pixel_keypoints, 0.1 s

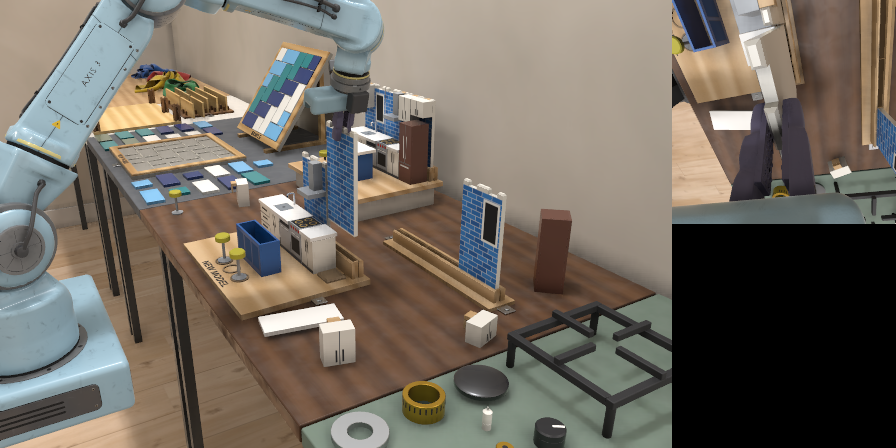R 13 -166 1152, -11 80 59, 88 -20 43, 8. Base. Camera 568, -2 -92 -38

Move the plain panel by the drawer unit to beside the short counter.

R515299512502390512512387510 B500500500
